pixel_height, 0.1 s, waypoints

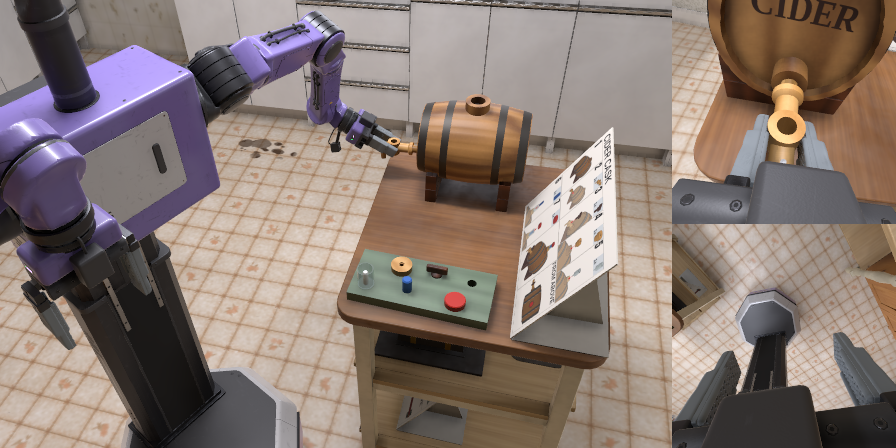R -312 562 478, 0 100 0, -67 0 -74, 94. L 84 1005 1366, 84 48 -25, -28 1 -96, 31. Base. Camera 1098, -5 68 73, 100 7 0

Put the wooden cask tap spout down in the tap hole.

R102307536 L399146093501500500490 B500500500
